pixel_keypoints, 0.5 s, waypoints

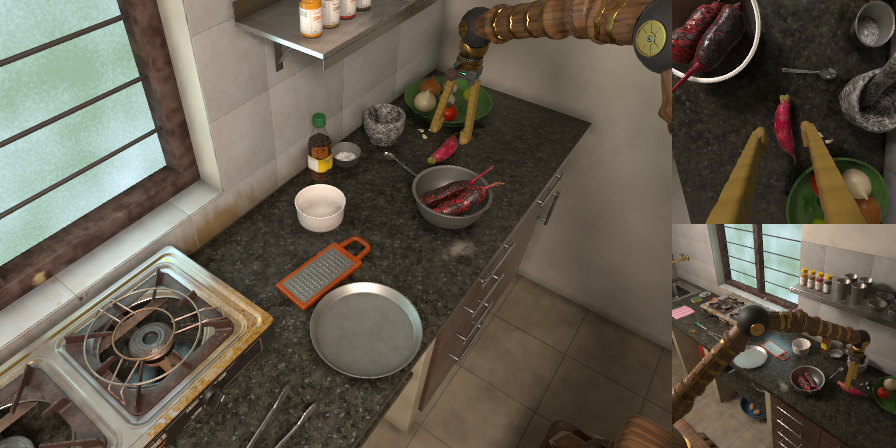R 341 -276 1490, -5 68 73, -82 -45 36, 70. Camera 947, 0 -71 -71

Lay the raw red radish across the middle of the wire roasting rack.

R617330528624389523598373526
